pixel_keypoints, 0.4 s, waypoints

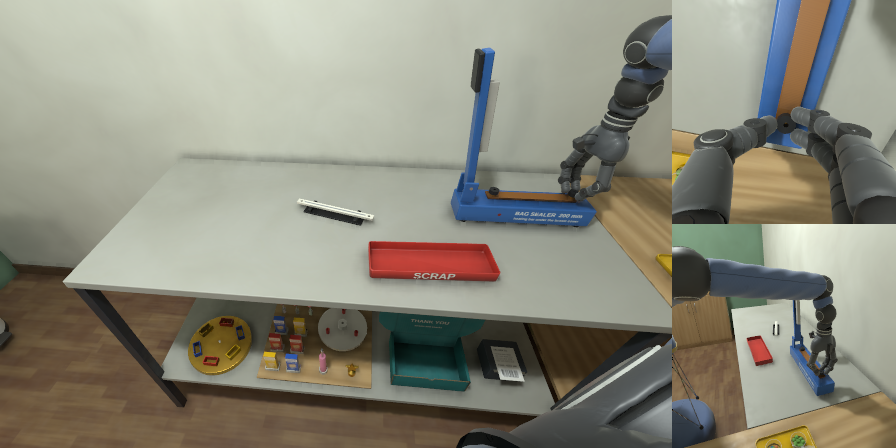R 649 -92 849, 1 75 66, -8 -66 75, 16, tips 0 -20 177, 15 18 178, -15 20 178. Camera 589, -1 -76 -65

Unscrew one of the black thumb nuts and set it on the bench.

R762387501742451505734443497t500503498i500497499m500497499
